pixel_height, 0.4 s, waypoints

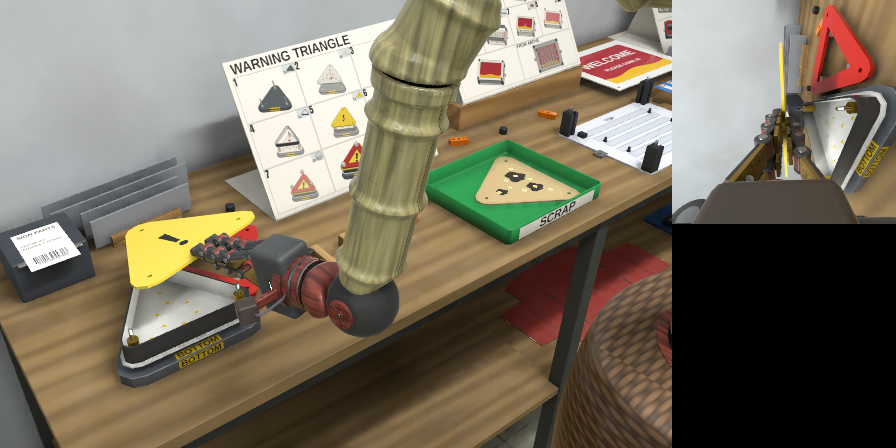R -179 562 780, -74 21 64, 20 98 -9, 3. Base. Camera 709, -1 55 83, 100 1 0

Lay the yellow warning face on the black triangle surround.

R193279140513523520497 B500500500
